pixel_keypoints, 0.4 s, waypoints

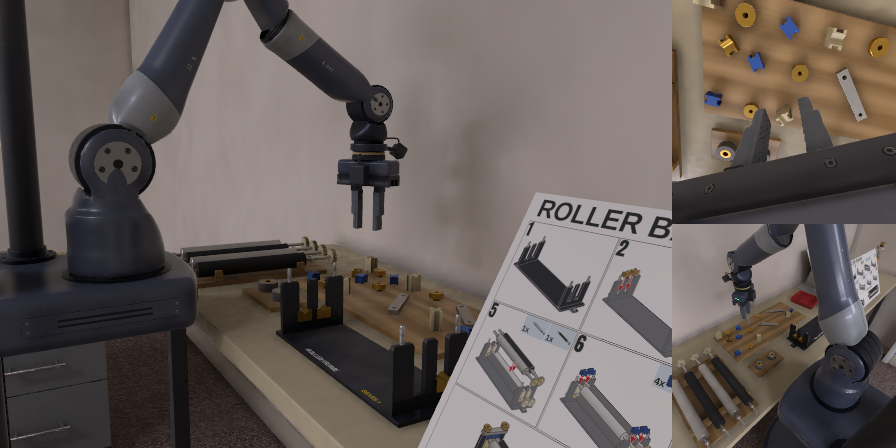R 60 -2 1165, -1 99 16, 85 9 -52, 31. Base. Camera 337, 0 -99 -17

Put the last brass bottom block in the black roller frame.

R523427573512511570534515575 B500500500
